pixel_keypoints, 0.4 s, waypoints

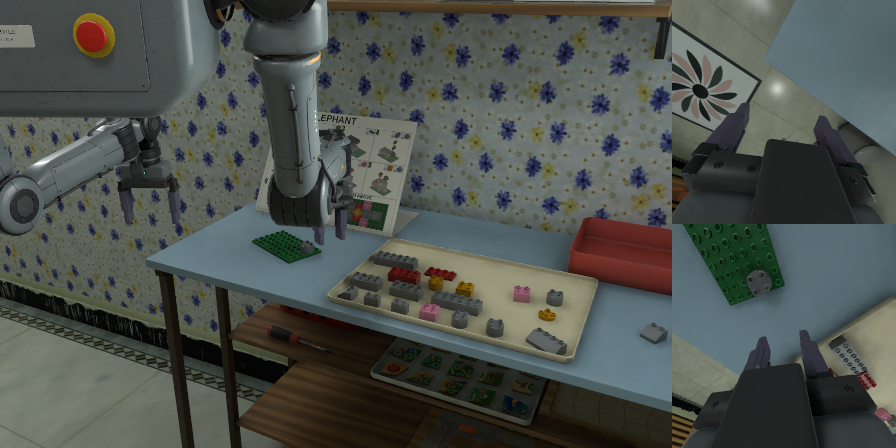R -14 27 1393, 1 92 38, 86 -20 47, 44. L -403 -17 1355, 1 92 38, 100 2 -8, 94. Base. Camera 626, -1 -92 -38

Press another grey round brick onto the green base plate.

R548470418533553427562548416 L310409500342488500292486500 B500500500
